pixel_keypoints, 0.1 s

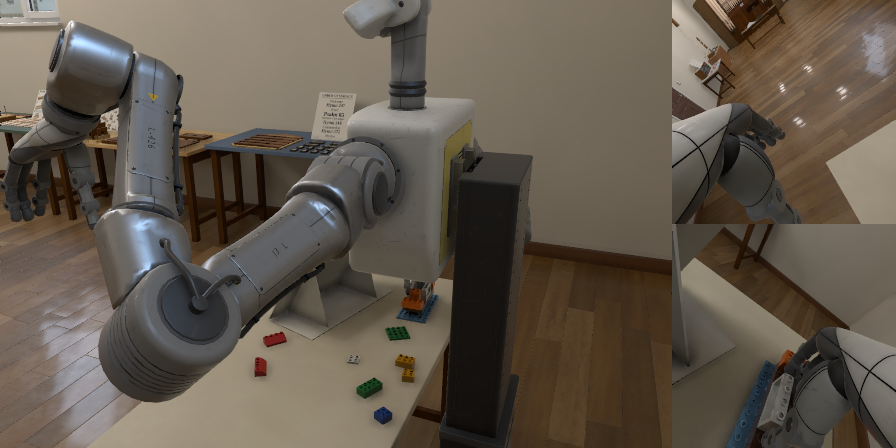R 247 198 1867, 2 94 35, 43 -32 84, 50, tips 11 5 134, 16 97 135, 7 47 79, -11 44 69. L -374 -14 782, 2 94 35, 92 12 -38, 104, tips 9 10 133, 25 -112 135, 6 -113 135, -11 -113 131. Base. Camera 917, -2 -94 -34

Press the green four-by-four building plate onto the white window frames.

R574537500570594497578579502t500500500i500501500m500500500r500499502 L214355500 B500500500
